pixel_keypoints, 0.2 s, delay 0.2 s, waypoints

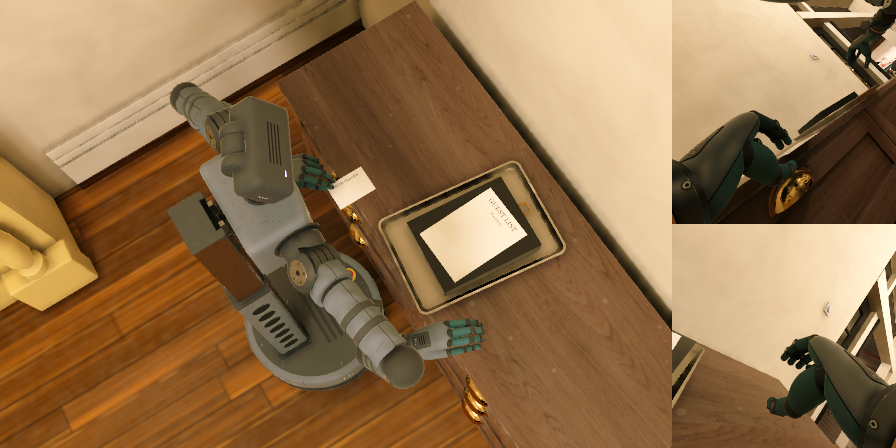R 289 239 1825, 85 6 53, 51 -37 -78, 62, tips 14 9 124, 21 85 125, 4 86 126, -12 86 121, -27 87 110. L -25 -100 2126, 91 28 31, -38 21 90, 25, tips 15 -27 124, 23 -67 126, 6 -67 125, -10 -40 66, -21 -39 59. Camera 1963, -12 -32 -94

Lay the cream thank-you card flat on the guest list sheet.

R586661500616668501641652499t500500500i500501500r500500500l499503498 L456422498494447499503439496t500499499i500500500m500500500r500500500l499501500
